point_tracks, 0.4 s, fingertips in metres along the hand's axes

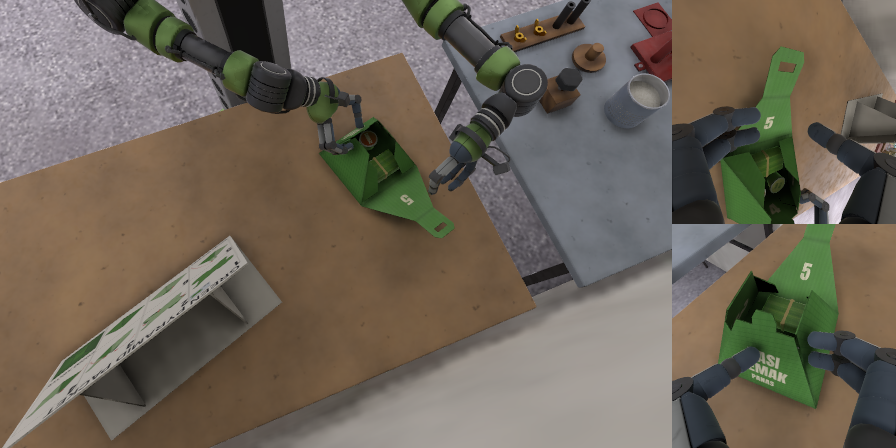R 43 -192 915, 61 56 56, -48 82 -30, 47, tips 0 -33 129, 12 31 130, -12 31 131. L 212 -71 839, -37 69 63, -66 28 -69, 47, tips 0 33 130, 12 -31 131, -12 -31 131. Base. Camera 1655, 2 -29 -96
0: (320.5, 98.9, 0.848)
1: (361.2, 126.6, 0.925)
2: (347.2, 149.2, 0.905)
3 thumb: (0.000, -0.033, 0.129)
4 index: (0.012, 0.031, 0.130)
5 middle: (-0.012, 0.031, 0.131)
10: (471.1, 141.5, 0.764)
11: (429.5, 192.4, 0.816)
12: (445.3, 185.3, 0.862)
13 thumb: (0.000, 0.033, 0.130)
14 index: (0.012, -0.031, 0.131)
15 middle: (-0.012, -0.031, 0.131)
base: (0.000, 0.000, 0.000)

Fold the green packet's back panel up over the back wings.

0: (320.6, 98.9, 0.848)
1: (361.3, 126.7, 0.925)
2: (347.3, 149.2, 0.905)
3 thumb: (0.000, -0.032, 0.130)
4 index: (0.012, 0.031, 0.131)
5 middle: (-0.012, 0.032, 0.130)
10: (462.7, 168.1, 0.831)
11: (425.3, 216.3, 0.865)
12: (438.3, 211.4, 0.917)
15 middle: (-0.012, -0.032, 0.131)
